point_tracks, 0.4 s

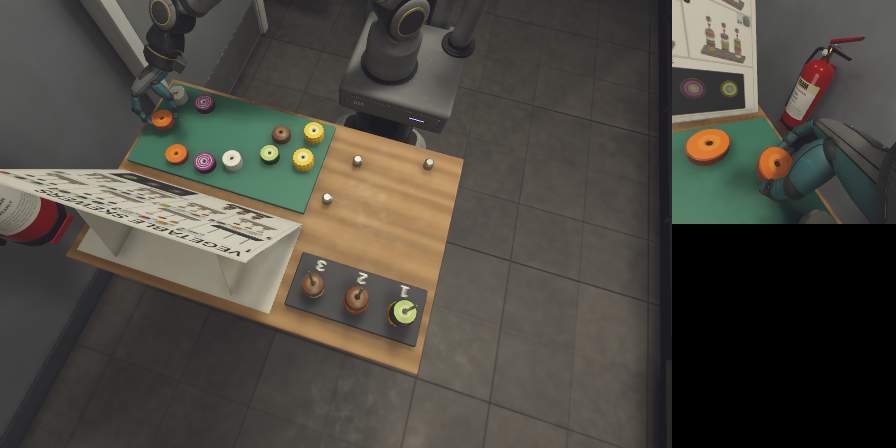R -392 -239 772, 8 67 74, -97 24 -10, 42, tips 12 10 104, 18 65 105, 3 64 105. Base. Camera 690, 1 -34 -94
0: (132.3, 62.3, 0.683)
1: (174.0, 113.7, 0.775)
2: (146.1, 119.3, 0.769)
3: (0.012, 0.010, 0.104)
4: (0.018, 0.065, 0.105)
5: (0.003, 0.064, 0.105)
base: (0.000, 0.000, 0.000)

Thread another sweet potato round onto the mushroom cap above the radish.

0: (141.1, 56.1, 0.612)
1: (184.0, 113.2, 0.704)
2: (161.1, 119.3, 0.698)
3: (0.013, 0.024, 0.103)
4: (0.017, 0.055, 0.103)
5: (0.003, 0.059, 0.104)
